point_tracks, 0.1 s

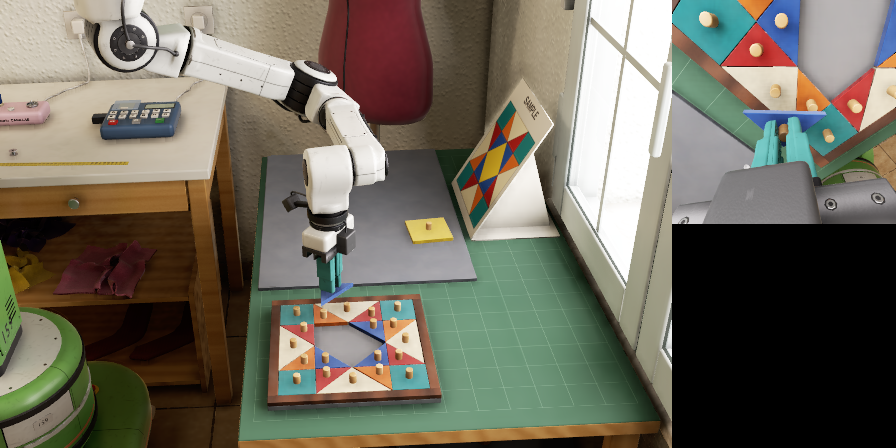R -10 103 1489, 3 86 51, -52 45 -73, 10. Base. Camera 1652, -3 -86 -51
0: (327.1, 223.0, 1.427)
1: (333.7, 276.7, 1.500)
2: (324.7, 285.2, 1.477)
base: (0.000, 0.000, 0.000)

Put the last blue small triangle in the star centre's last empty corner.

0: (323.3, 238.6, 1.392)
1: (328.8, 294.6, 1.460)
2: (322.7, 300.5, 1.446)
